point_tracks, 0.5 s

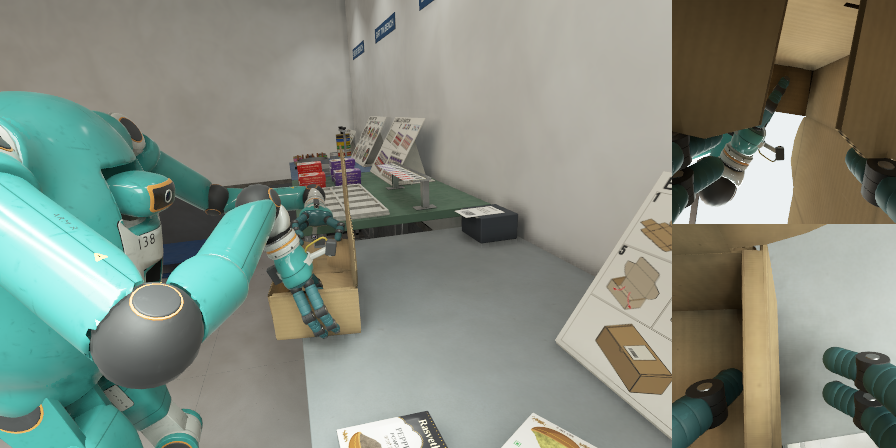R -16 168 678, 47 84 26, 3 28 -96, 47, tips 0 -33 146, 12 32 147, -12 31 146. L -42 32 930, 11 49 -87, 99 -1 12, 75, tips 0 47 145, 12 -45 146, -12 -45 147. Base. Camera 1197, -9 -95 -29
0: (292.5, 262.3, 0.647)
1: (326.1, 307.5, 0.710)
2: (326.5, 327.1, 0.646)
3: (0.000, -0.033, 0.146)
4: (0.012, 0.032, 0.147)
5: (-0.012, 0.031, 0.146)
10: (315.0, 213.5, 1.034)
11: (337.2, 235.8, 0.936)
12: (298.6, 236.5, 0.925)
13: (0.000, 0.047, 0.145)
14: (0.012, -0.045, 0.146)
15: (-0.012, -0.045, 0.147)
base: (0.000, 0.000, 0.000)

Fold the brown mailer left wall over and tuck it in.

0: (289.4, 209.7, 0.664)
1: (322.4, 255.1, 0.748)
2: (321.7, 278.5, 0.640)
3: (0.000, -0.055, 0.146)
4: (0.012, 0.054, 0.147)
5: (-0.012, 0.053, 0.147)
10: (314.6, 195.9, 1.072)
11: (329.3, 221.6, 0.981)
12: (305.0, 222.6, 0.976)
13: (0.000, 0.032, 0.145)
14: (0.012, -0.031, 0.146)
15: (-0.012, -0.031, 0.146)
